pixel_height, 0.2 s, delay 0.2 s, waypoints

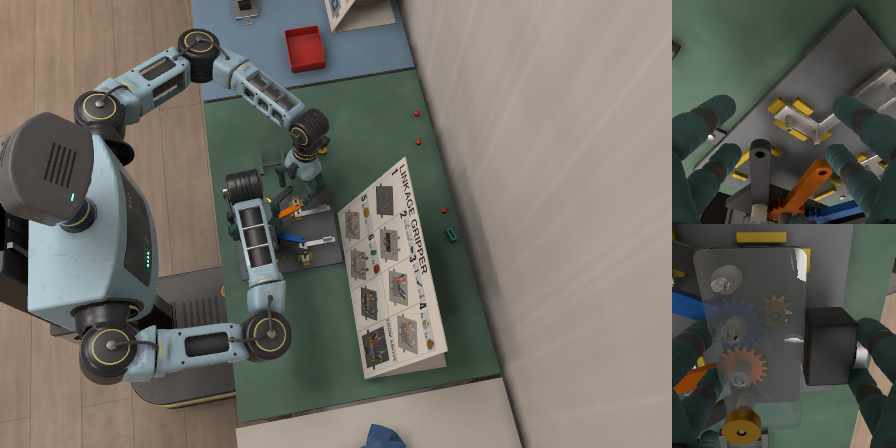R -211 1284 502, -3 100 0, -98 -3 -18, 84, tips 19 -48 132, 19 51 132, -19 52 132, -19 -48 132. L -113 1310 615, -17 97 -20, 77 0 -64, 59, tips 19 38 131, 19 -38 131, -19 -38 131, -19 38 131. Base. Camera 1371, -1 93 37, 100 2 0

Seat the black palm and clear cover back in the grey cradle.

R255225089500500499486t500524499i500458496m500467498r500537496 L298187061500500500501t500500500i500500500m500500500r500500500 B500500500
